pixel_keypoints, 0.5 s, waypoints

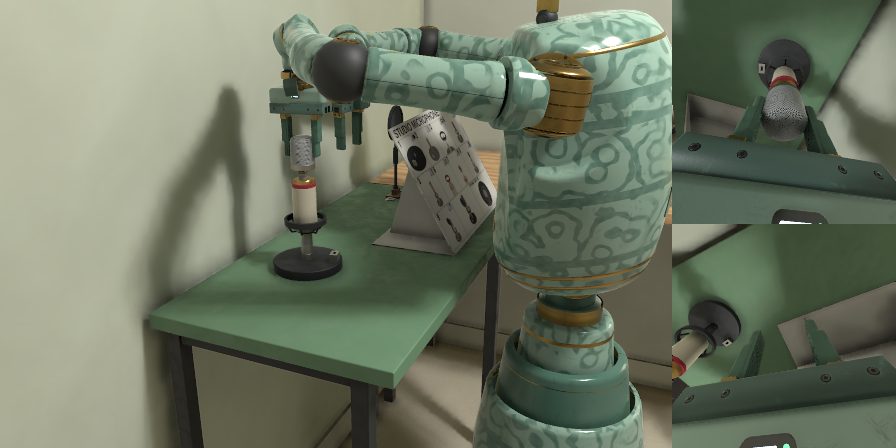R 30 -186 1470, 3 95 32, 58 -28 77, 53. L -66 -145 1273, 3 95 32, -93 -9 35, 47. Base. Camera 528, -3 -94 -33

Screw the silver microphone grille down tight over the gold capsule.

R511296499503381500521371500 L464312506452402505481404507 B500500500
